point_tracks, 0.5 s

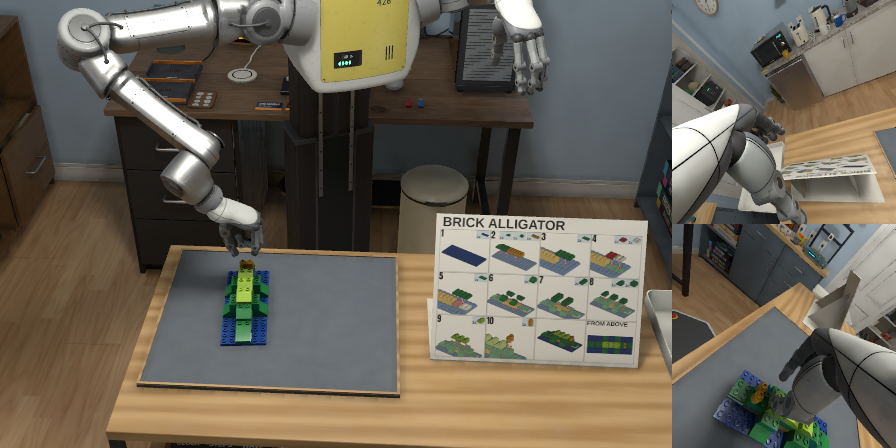R -200 57 1812, 0 81 58, 100 -2 3, 13, tips 15 30 134, 17 71 136, 7 47 80, -11 43 72. L 321 -279 1539, -1 81 59, -36 -55 76, 104, tips 9 10 133, 25 -112 135, 6 -113 135, -11 -113 131. Base. Camera 1222, 1 -81 -58
0: (240.1, 203.8, 1.743)
1: (236.3, 249.4, 1.812)
2: (251.3, 249.0, 1.813)
3: (0.015, 0.030, 0.134)
4: (0.017, 0.071, 0.136)
5: (0.007, 0.047, 0.080)
6: (-0.011, 0.043, 0.072)
10: (516.1, 10.5, 1.468)
11: (490.9, 59.3, 1.585)
12: (525.2, 86.7, 1.492)
13: (0.009, 0.010, 0.133)
14: (0.025, -0.112, 0.135)
15: (0.006, -0.113, 0.135)
16: (-0.011, -0.113, 0.131)
base: (0.000, 0.000, 0.000)

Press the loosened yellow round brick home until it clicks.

0: (239.7, 194.7, 1.723)
1: (230.1, 241.1, 1.792)
2: (256.2, 240.6, 1.794)
3: (0.012, 0.014, 0.134)
4: (0.016, 0.090, 0.136)
10: (516.2, 10.7, 1.468)
11: (490.9, 59.4, 1.585)
12: (525.2, 86.9, 1.492)
